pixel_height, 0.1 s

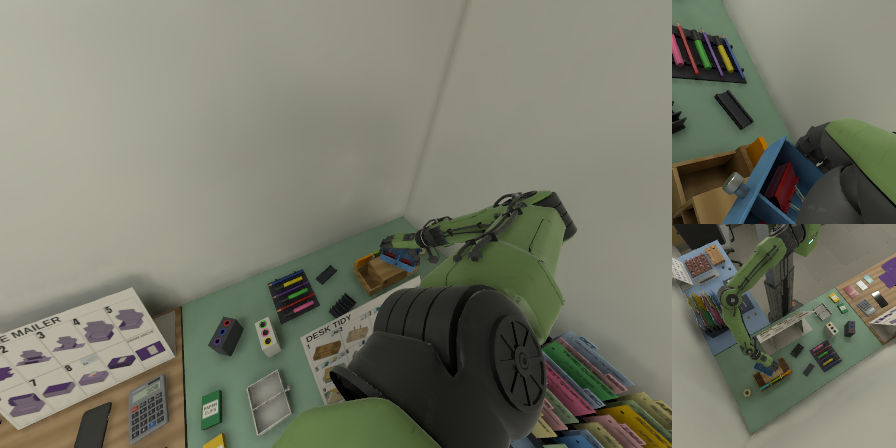R 242 704 511, 8 99 11, -89 2 46, 96, tips 17 -25 116, 22 116 117, 5 115 120, -12 115 118. Base. Head -49 46. Camera 914, 0 72 70, 100 0 0

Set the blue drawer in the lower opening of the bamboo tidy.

R398255211500500500500t493506501i500484505m500489502r501487504 B500500454
